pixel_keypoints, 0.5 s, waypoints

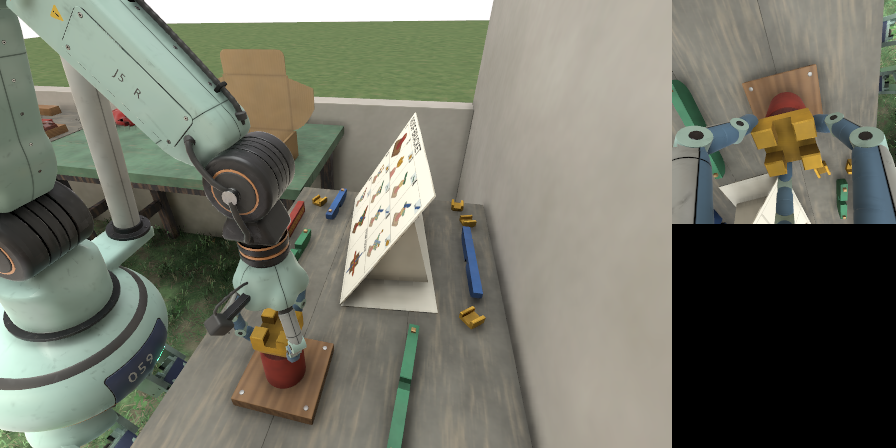R -81 157 489, 2 82 57, -53 -47 71, 62, tips 0 -40 146, 34 20 146, -31 20 145. Base. Camera 527, -3 -82 -57

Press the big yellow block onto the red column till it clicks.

R433567499457692494432629504t500495500i504502501m496502501 B500500500
